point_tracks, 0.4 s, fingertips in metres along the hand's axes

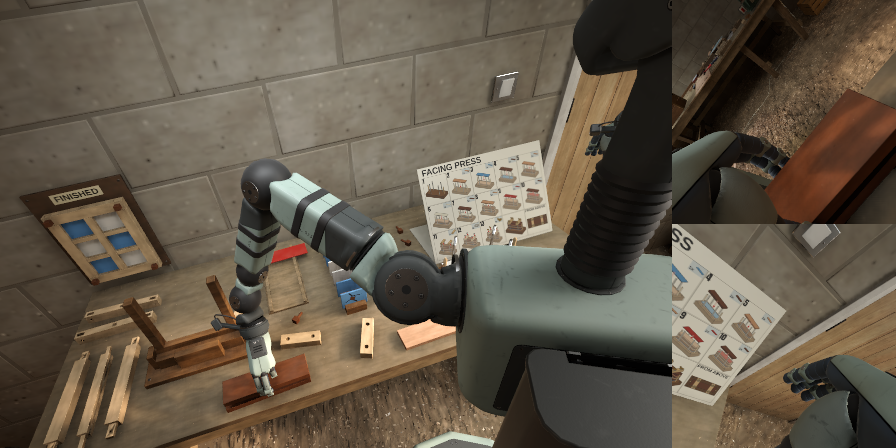R 640 -154 822, 12 78 61, 23 -62 75, 81, tips 13 -10 103, 18 89 104, 3 90 105, -11 90 102. L -165 360 785, 12 78 61, -29 -56 77, 50, tips 13 -8 105, 20 -71 105, 6 -71 105, -8 -34 49. Base. Camera 779, -12 -79 -61
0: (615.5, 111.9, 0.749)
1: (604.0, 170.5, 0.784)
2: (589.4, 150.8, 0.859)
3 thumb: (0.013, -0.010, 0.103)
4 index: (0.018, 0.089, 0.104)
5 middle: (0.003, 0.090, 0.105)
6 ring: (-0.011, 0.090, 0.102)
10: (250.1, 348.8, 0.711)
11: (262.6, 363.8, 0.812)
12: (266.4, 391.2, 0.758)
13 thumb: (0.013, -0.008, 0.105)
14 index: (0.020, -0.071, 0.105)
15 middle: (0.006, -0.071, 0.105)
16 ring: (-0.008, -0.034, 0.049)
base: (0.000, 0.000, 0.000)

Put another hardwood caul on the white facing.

0: (615.8, 112.0, 0.748)
1: (604.3, 170.6, 0.784)
2: (589.7, 150.8, 0.859)
10: (253.5, 318.4, 0.667)
11: (266.7, 340.8, 0.762)
12: (270.1, 362.3, 0.719)
13 thumb: (0.014, -0.029, 0.102)
14 index: (0.019, -0.060, 0.104)
15 middle: (0.005, -0.061, 0.103)
16 ring: (-0.008, -0.035, 0.047)
